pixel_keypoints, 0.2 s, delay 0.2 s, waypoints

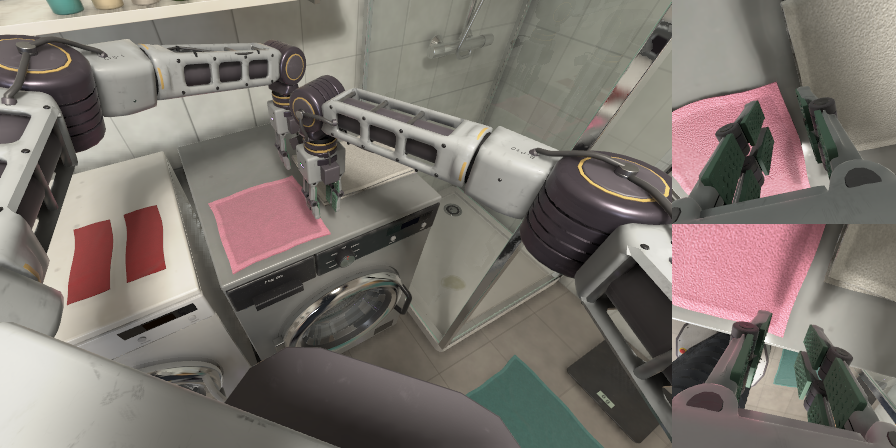R -29 -48 686, 0 66 75, 89 -35 31, 36. L -110 -177 803, 0 67 74, 89 -34 31, 36. Camera 1422, 0 -66 -75

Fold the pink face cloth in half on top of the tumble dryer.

R484403500 L451337502466396502446405502
